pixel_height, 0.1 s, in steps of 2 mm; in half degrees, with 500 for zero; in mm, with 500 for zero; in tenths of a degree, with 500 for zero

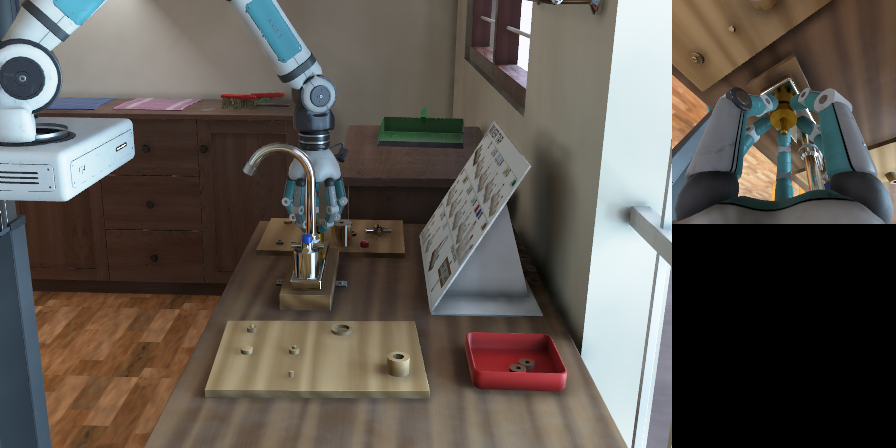R -40 455 1463, 0 100 0, 4 0 -100, 34, tips 0 -26 146, 24 -8 146, 15 20 146, -15 21 146, -24 -8 146. Base. Camera 1352, 0 30 95, 100 0 0

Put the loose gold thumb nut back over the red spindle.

R314222449500448500501i501500500m501502500r499501500l499500500 B500500500
